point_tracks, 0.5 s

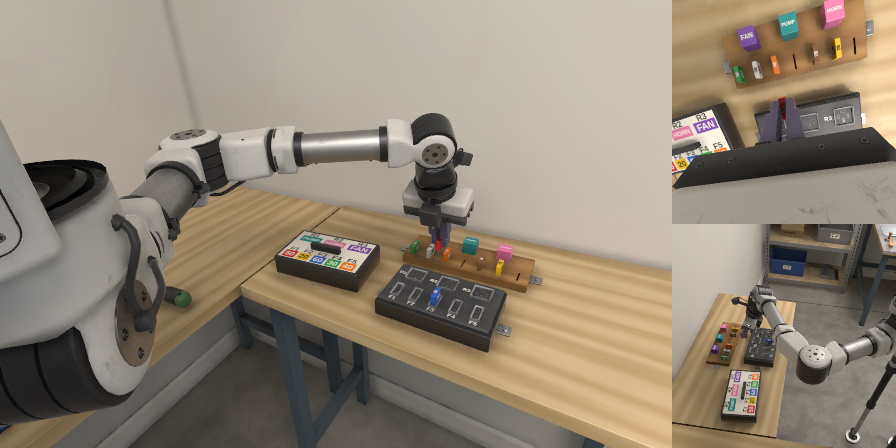R 201 27 731, 25 68 69, 83 21 -51, 7. Camera 496, -8 -88 -47
0: (435.5, 190.6, 0.649)
1: (432.8, 235.3, 0.738)
2: (446.8, 238.6, 0.724)

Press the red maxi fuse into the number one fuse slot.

0: (388.9, 214.5, 0.604)
1: (393.5, 260.2, 0.691)
2: (404.0, 263.1, 0.680)
